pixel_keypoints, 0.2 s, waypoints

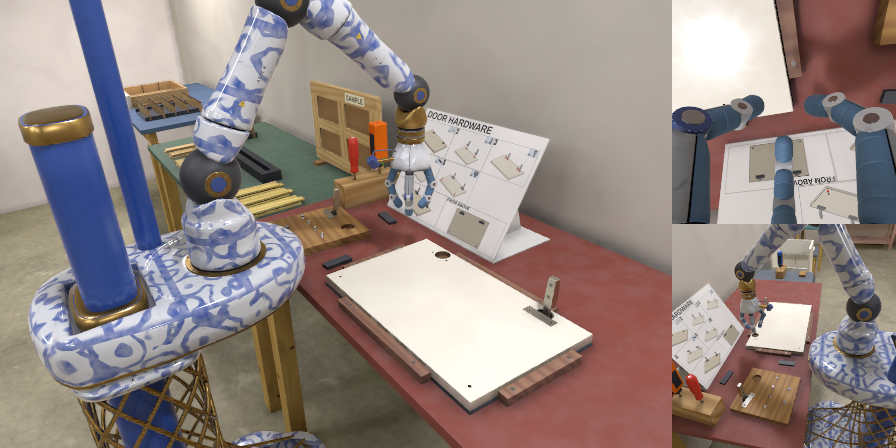R 168 -45 1169, 5 90 43, 18 -43 89, 41, tips 0 -28 147, 25 14 146, -25 14 146. Base. Camera 610, -8 -90 -43

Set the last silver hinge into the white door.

R556387535554466537557454531t500500500i500500500m501499500 B500500500
